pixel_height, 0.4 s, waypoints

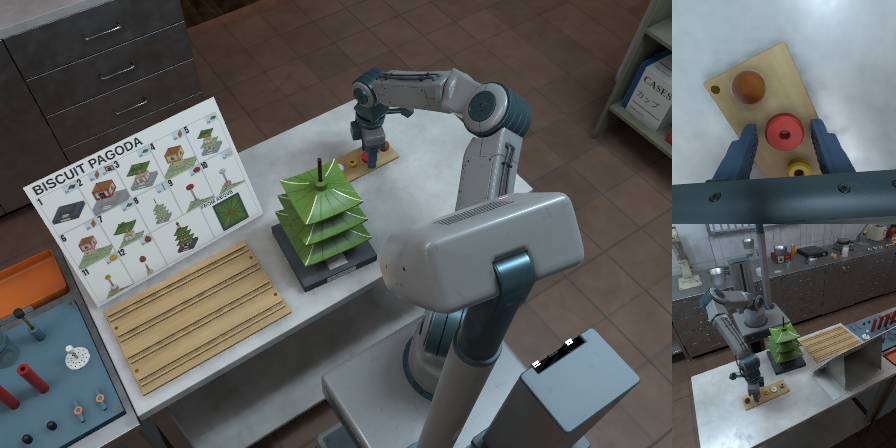R 72 1181 1043, 0 100 0, 21 0 -98, 50. Base. Camera 1195, -1 82 58, 100 1 0

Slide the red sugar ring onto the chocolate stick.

R368154015500500500484 B500500500
